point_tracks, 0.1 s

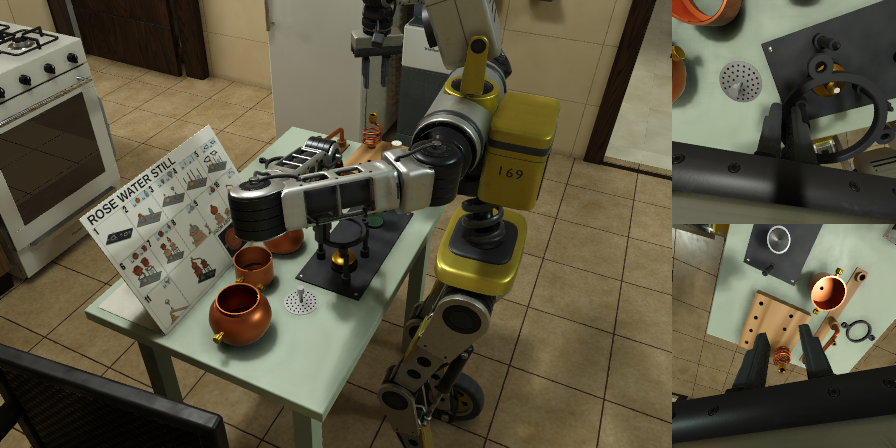R 93 -342 1384, 0 78 62, -98 12 -15, 32. L -30 26 1264, 0 79 61, 84 -33 43, 7. Base. Camera 945, 0 -78 -62
0: (376.0, 31.3, 1.310)
1: (384.5, 79.8, 1.388)
2: (363.3, 81.7, 1.380)
10: (320.5, 189.7, 1.191)
11: (326.6, 232.8, 1.270)
12: (316.1, 237.0, 1.258)
base: (0.000, 0.000, 0.000)

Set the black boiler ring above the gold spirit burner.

0: (376.0, 31.3, 1.310)
1: (384.5, 79.9, 1.388)
2: (363.3, 81.7, 1.380)
10: (324.0, 187.9, 1.214)
11: (328.4, 230.5, 1.292)
12: (320.9, 233.6, 1.284)
